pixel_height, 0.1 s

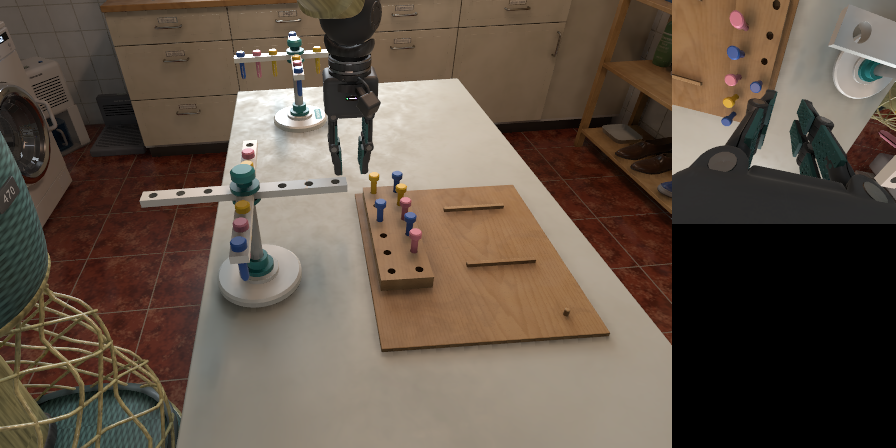R 14 404 696, 0 100 0, -100 0 -7, 30. Base. Camera 573, -2 62 79, 100 2 0

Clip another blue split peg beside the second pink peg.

R368170140500501499500 B500500500
